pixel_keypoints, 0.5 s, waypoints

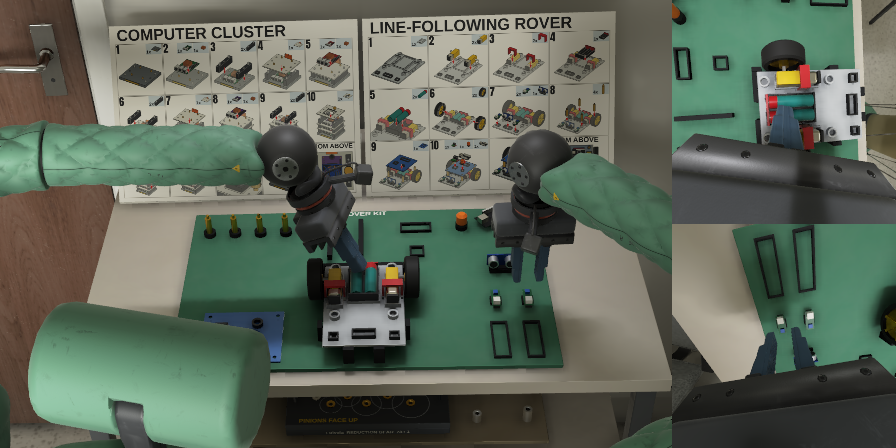R 284 71 1654, 4 75 67, -100 5 0, 22. L 32 58 1684, 49 75 45, -28 62 -73, 0. Camera 1190, -4 -77 -64

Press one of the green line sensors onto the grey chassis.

R699480503707574501679574502 L482470502519568501524552502
